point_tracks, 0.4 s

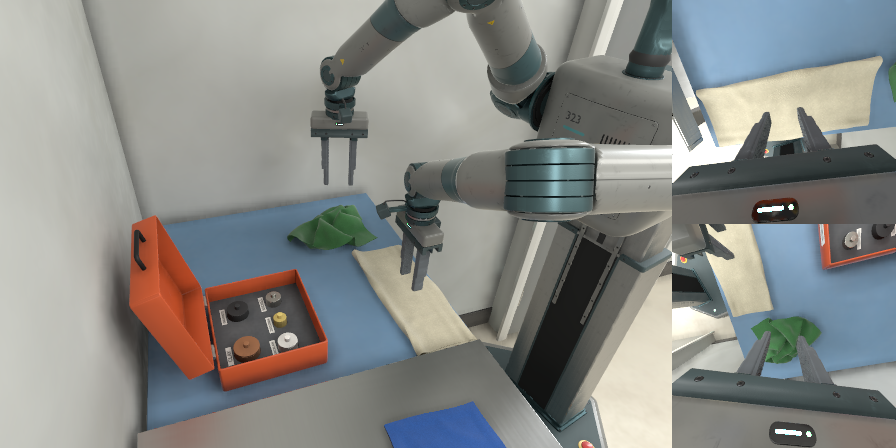R 6 -111 1092, -1 82 57, -100 -2 1, 48. L 176 124 1037, -1 82 57, -33 -54 77, 48. Base. Camera 749, 2 -82 -57
0: (338.3, 132.1, 1.024)
1: (351.4, 178.2, 1.092)
2: (323.6, 177.6, 1.092)
10: (416.4, 234.6, 0.969)
11: (403.8, 267.1, 1.063)
12: (417.3, 285.7, 1.011)
base: (0.000, 0.000, 0.000)

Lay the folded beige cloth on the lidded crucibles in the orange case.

10: (413.0, 244.1, 0.995)
11: (400.3, 275.1, 1.090)
12: (414.0, 293.4, 1.037)
